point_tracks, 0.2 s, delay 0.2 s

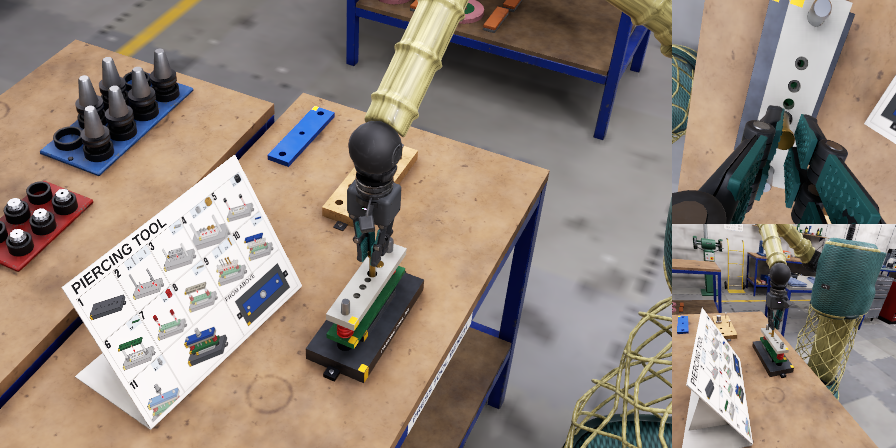R 66 44 1710, 1 73 68, -88 -32 35, 13. Base. Camera 1387, 0 -73 -68
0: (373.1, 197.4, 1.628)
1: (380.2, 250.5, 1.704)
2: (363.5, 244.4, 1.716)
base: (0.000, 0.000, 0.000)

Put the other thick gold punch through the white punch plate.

0: (372.6, 202.6, 1.635)
1: (376.4, 254.0, 1.714)
2: (366.4, 250.3, 1.721)
